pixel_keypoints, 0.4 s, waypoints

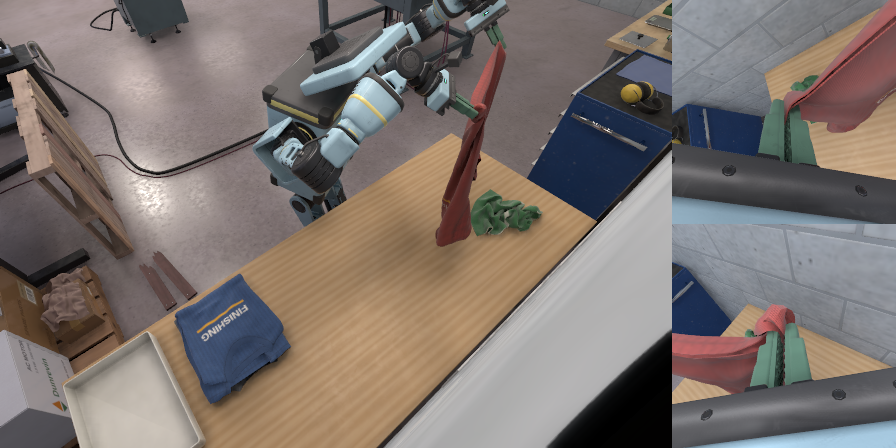R 337 -279 847, 86 42 28, -19 79 -59, 5. L 503 -542 1043, 59 76 28, -79 47 40, 3. Base. Camera 1207, -3 -60 -80

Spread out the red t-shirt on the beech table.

R596293503633328498634335504 L644180500660236498665232502 B500500500
